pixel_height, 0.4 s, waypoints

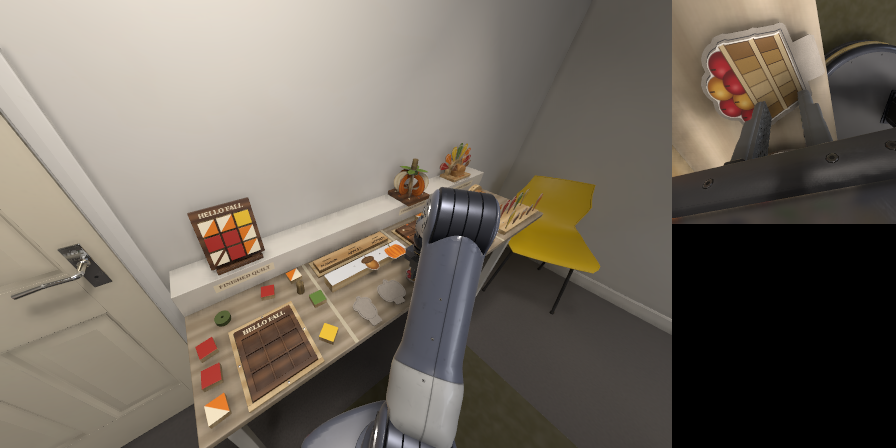R 295 636 531, 5 100 -6, 56 -8 -83, 29. Base. Camera 664, 0 59 81, 100 0 0

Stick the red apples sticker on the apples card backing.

R417276023507487507484 B500500500
